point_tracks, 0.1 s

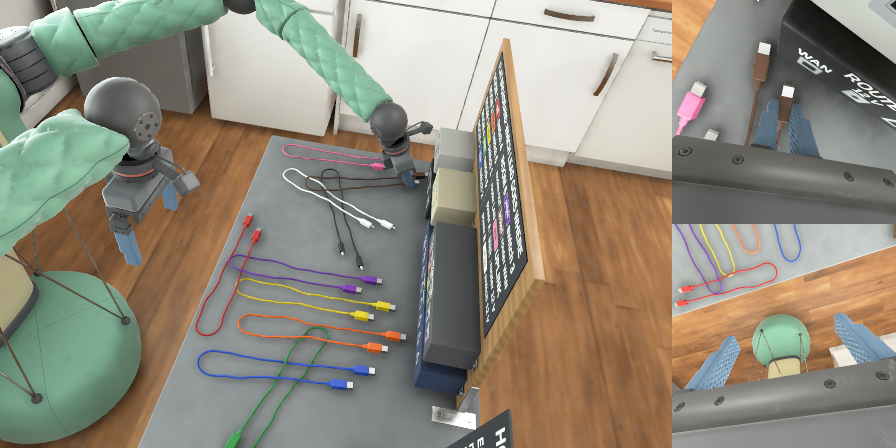R -280 7 784, -8 69 72, -23 69 -69, 110. L 191 -115 1347, 33 60 73, 17 73 -67, 14. Camera 902, 8 -69 -72
0: (136.7, 167.5, 0.697)
1: (171.1, 199.5, 0.828)
2: (130.8, 259.0, 0.739)
10: (396.7, 147.1, 1.259)
11: (409.2, 183.7, 1.336)
12: (405.9, 175.0, 1.359)

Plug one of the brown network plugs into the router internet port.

0: (136.4, 167.3, 0.697)
1: (170.9, 199.3, 0.828)
2: (130.7, 258.8, 0.739)
10: (397.8, 139.8, 1.248)
11: (409.7, 176.1, 1.327)
12: (408.1, 171.0, 1.341)
